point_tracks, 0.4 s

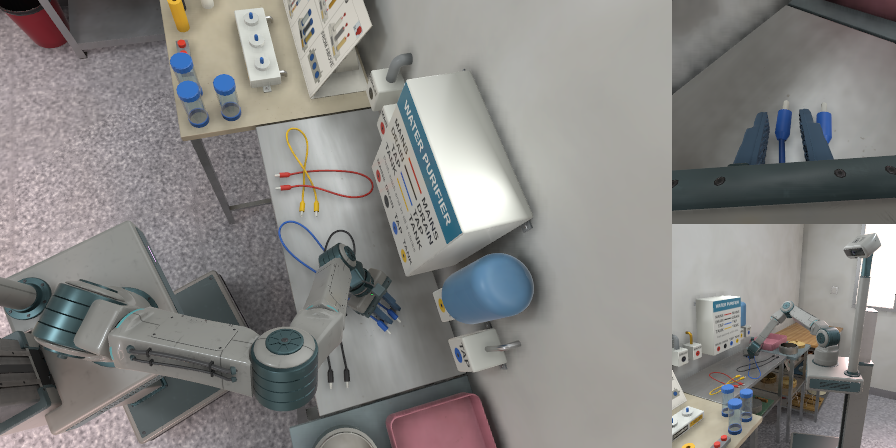R 143 229 1015, 63 63 45, -56 77 -31, 30. Base. Camera 1033, 10 -33 -94
0: (362.7, 285.8, 0.961)
1: (395.4, 304.0, 1.023)
2: (385.5, 320.3, 1.008)
base: (0.000, 0.000, 0.000)

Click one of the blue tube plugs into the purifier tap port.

0: (362.8, 286.1, 0.962)
1: (392.6, 309.0, 1.019)
2: (388.6, 315.6, 1.013)
